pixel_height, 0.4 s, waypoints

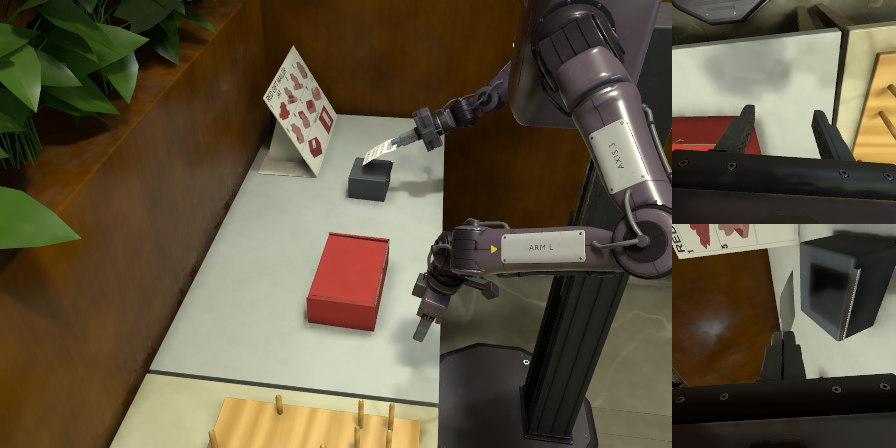R 159 858 1517, -91 41 -6, 42 90 -10, 0. L 162 887 843, -20 97 11, -34 3 -94, 60. Base. Camera 1027, -1 60 80, 100 2 0

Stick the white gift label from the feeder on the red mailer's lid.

R387165178500498501499 L423322140500500500500 B500500500
